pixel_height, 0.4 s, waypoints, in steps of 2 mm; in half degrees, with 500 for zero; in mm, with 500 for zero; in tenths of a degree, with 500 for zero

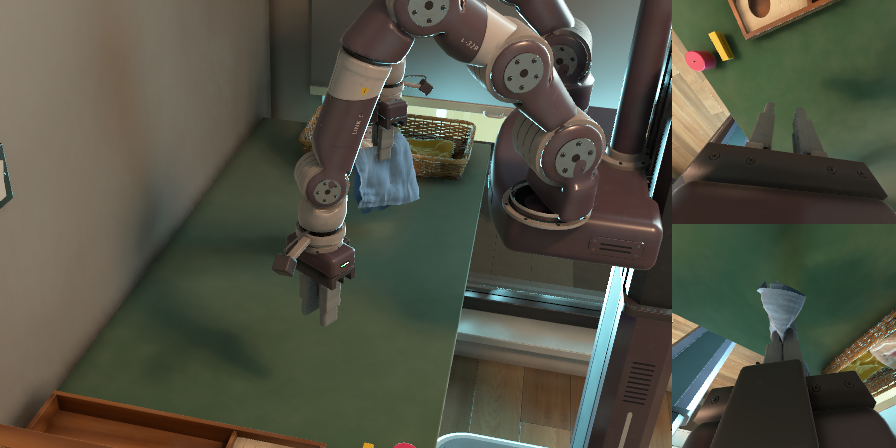R 109 775 1524, 0 100 -2, -51 1 86, 6. L -9 771 995, 0 100 0, -72 0 69, 28. Base. Camera 1744, 1 53 85, 100 -2 0

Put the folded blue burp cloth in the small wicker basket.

R405128484497556499499 L318309486 B500500500
